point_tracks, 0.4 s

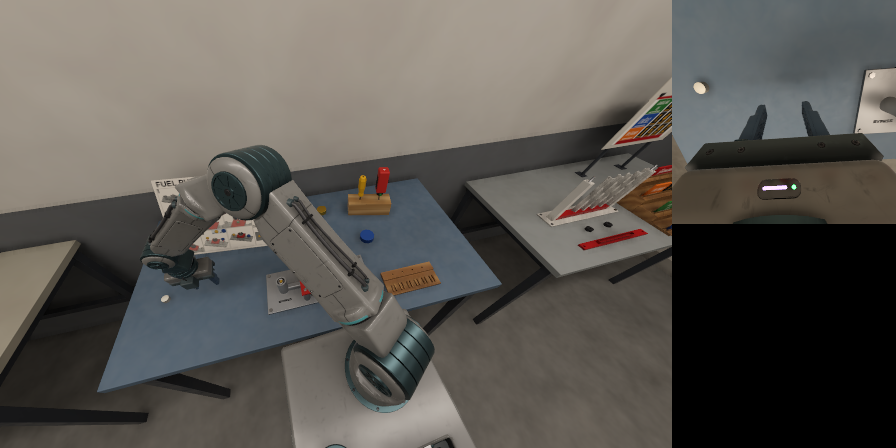R -411 186 709, -3 55 83, 97 -20 17, 51. Base. Camera 759, 0 -66 -75
0: (185.3, 267.0, 0.609)
1: (193.2, 284.5, 0.703)
2: (216.9, 279.1, 0.715)
base: (0.000, 0.000, 0.000)

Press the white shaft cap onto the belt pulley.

0: (154.9, 276.3, 0.619)
1: (166.6, 290.7, 0.715)
2: (190.4, 285.2, 0.728)
